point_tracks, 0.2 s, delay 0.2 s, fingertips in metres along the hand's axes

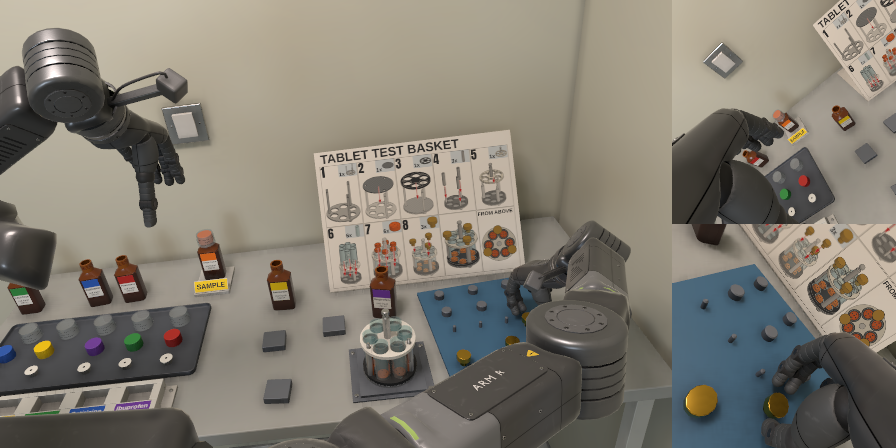R 353 166 983, 11 85 52, -44 -42 79, 32, tips 15 24 124, 24 70 125, 6 71 125, -10 40 66, -22 39 60. L -234 -38 727, 12 85 51, -2 52 -85, 96, tips 15 12 123, 21 -106 124, 4 -106 125, -13 -107 122, -28 -104 102. Base. Camera 721, -11 -85 -51
0: (532.5, 260.3, 0.921)
1: (538.0, 321.5, 0.963)
2: (517.5, 305.7, 1.004)
3 thumb: (0.015, 0.024, 0.124)
4 index: (0.024, 0.070, 0.125)
5 middle: (0.006, 0.071, 0.125)
6 ring: (-0.010, 0.040, 0.066)
7 little: (-0.022, 0.039, 0.060)
10: (135.2, 110.0, 0.666)
11: (148.8, 216.4, 0.678)
12: (174.3, 175.8, 0.777)
13 thumb: (0.015, 0.012, 0.123)
14 index: (0.021, -0.106, 0.124)
15 middle: (0.004, -0.106, 0.125)
16 ring: (-0.013, -0.107, 0.122)
17 little: (-0.028, -0.104, 0.102)
base: (0.000, 0.000, 0.000)

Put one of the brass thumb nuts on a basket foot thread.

0: (532.4, 260.3, 0.922)
1: (535.2, 319.5, 0.968)
2: (519.9, 307.7, 0.999)
3 thumb: (0.015, 0.029, 0.124)
4 index: (0.024, 0.062, 0.125)
5 middle: (0.006, 0.064, 0.125)
10: (135.1, 110.0, 0.666)
11: (148.7, 216.4, 0.678)
12: (174.2, 175.8, 0.777)
